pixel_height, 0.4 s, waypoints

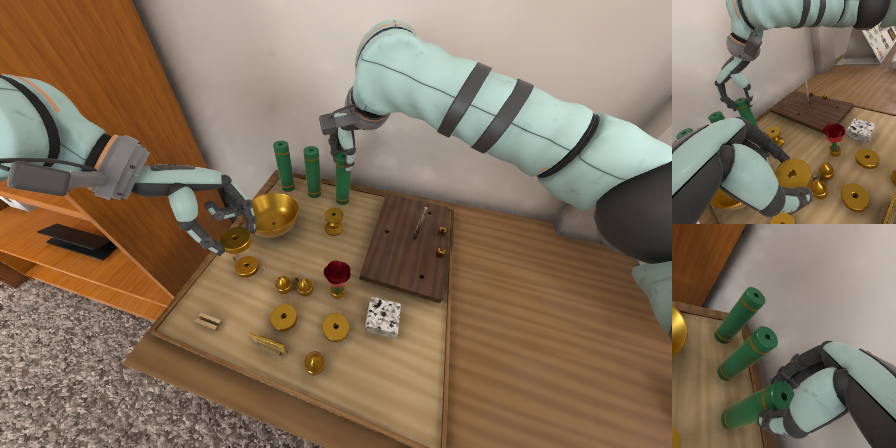R 14 263 404, 0 100 0, -36 0 93, 25, tips 13 19 105, 20 56 106, 5 56 106. L -129 241 201, 37 87 -34, -68 0 -73, 20, tips 13 -17 104, 12 -62 105, 6 -38 55. Base. Head 0 21. Camera 371, 0 74 68, 100 0 0

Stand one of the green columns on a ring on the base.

R350142149500499500482t501517495i499492498m500492497 L233235130500500500485t501493499i501507499m500500500 B500500500
